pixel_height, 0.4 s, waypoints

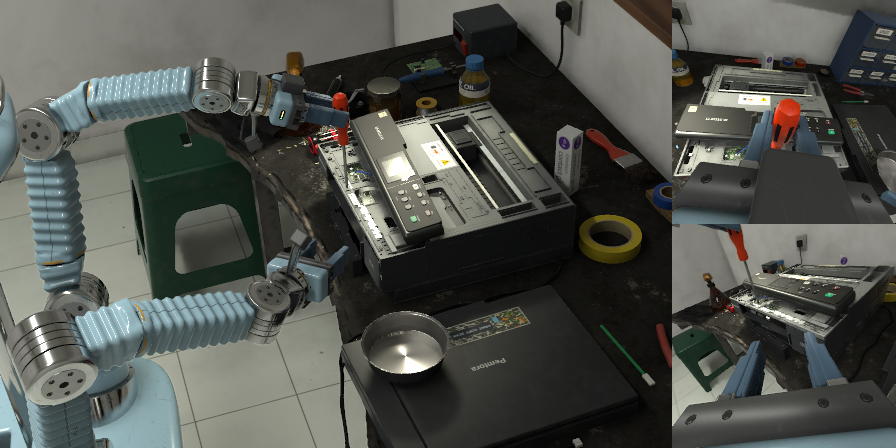R -96 1134 1376, 41 24 88, 91 0 -42, 48. L -67 1005 1596, 91 39 12, 13 0 -99, 27. Camera 1298, -4 62 79, 100 7 0

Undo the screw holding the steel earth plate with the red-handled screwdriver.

R326252164 L339113290500541500473
